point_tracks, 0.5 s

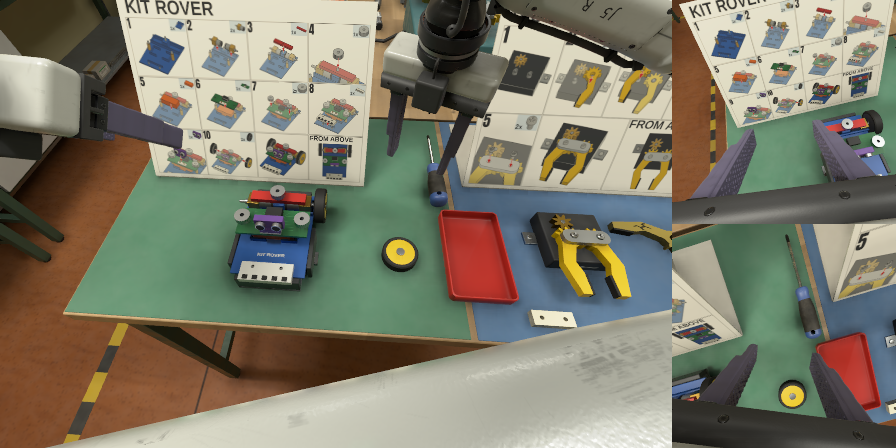R 128 -108 486, 5 48 88, 88 40 -26, 72. L -238 -110 372, 10 -10 99, 99 14 -8, 78. Base. Head -11 56. Camera 471, 0 -56 -83
0: (435.0, 88.6, 0.380)
1: (389.8, 144.4, 0.498)
2: (445.3, 164.6, 0.474)
10: (29.4, 102.9, 0.254)
11: (175.2, 136.3, 0.368)
12: (99.1, 127.3, 0.377)
base: (0.000, 0.000, 0.000)
head: (-0.200, 0.977)

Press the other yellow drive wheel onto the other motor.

0: (490.0, 89.0, 0.362)
1: (419.5, 131.5, 0.479)
2: (477.6, 128.4, 0.483)
10: (190.3, 163.5, 0.278)
11: (295.4, 186.6, 0.379)
12: (231.9, 159.3, 0.404)
base: (0.000, 0.000, -0.001)
